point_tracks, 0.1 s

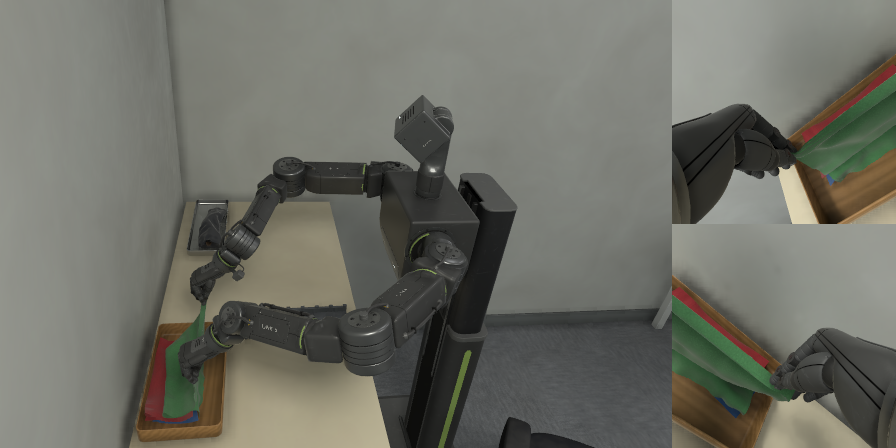R -346 201 1332, -11 86 50, -98 -2 -17, 0, tips 10 40 104, 18 39 105, 2 42 107, -11 39 103, -23 40 92. L -313 327 1134, -12 82 56, 98 2 18, 0, tips 13 -39 105, 18 -44 106, 5 -38 105, -11 -38 103, -23 -40 92. Base. Camera 1069, 7 -85 -52
0: (201.8, 262.3, 1.272)
1: (206.8, 299.7, 1.334)
2: (198.9, 299.8, 1.330)
3: (0.010, 0.040, 0.104)
4: (0.018, 0.039, 0.105)
5: (0.002, 0.042, 0.107)
6: (-0.011, 0.039, 0.103)
7: (-0.023, 0.040, 0.092)
10: (192.6, 332.1, 1.067)
11: (199.3, 369.4, 1.136)
12: (190.0, 369.7, 1.132)
13: (0.013, -0.039, 0.105)
14: (0.018, -0.044, 0.106)
15: (0.005, -0.038, 0.105)
16: (-0.011, -0.038, 0.103)
17: (-0.023, -0.040, 0.092)
base: (0.000, 0.000, 0.000)

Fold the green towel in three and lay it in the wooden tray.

0: (207.2, 265.1, 1.280)
1: (212.1, 302.2, 1.342)
2: (204.3, 302.2, 1.338)
3: (0.017, 0.068, 0.091)
4: (0.016, 0.024, 0.097)
5: (0.004, 0.031, 0.101)
6: (-0.011, 0.038, 0.103)
7: (-0.023, 0.041, 0.092)
10: (199.4, 335.3, 1.074)
11: (205.7, 372.2, 1.143)
12: (196.5, 372.5, 1.140)
13: (0.016, -0.066, 0.091)
14: (0.016, -0.026, 0.099)
15: (0.004, -0.031, 0.101)
17: (-0.024, -0.040, 0.092)
